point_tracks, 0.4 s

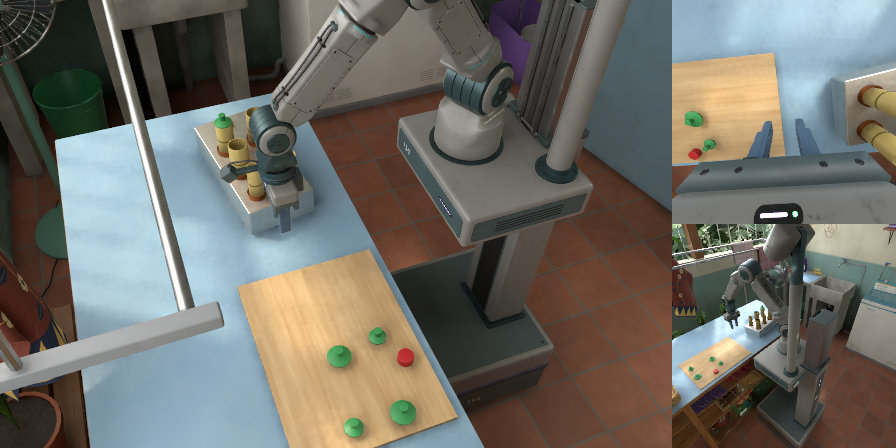R -107 -10 1273, 1 68 74, -34 -69 64, 32. Base. Camera 1896, 0 -67 -74
0: (276.2, 173.4, 1.185)
1: (284.6, 227.2, 1.257)
2: (277.0, 208.9, 1.290)
base: (0.000, 0.000, 0.000)

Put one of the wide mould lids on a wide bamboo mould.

0: (304.4, 229.5, 1.139)
1: (311.4, 282.0, 1.211)
2: (302.8, 261.6, 1.244)
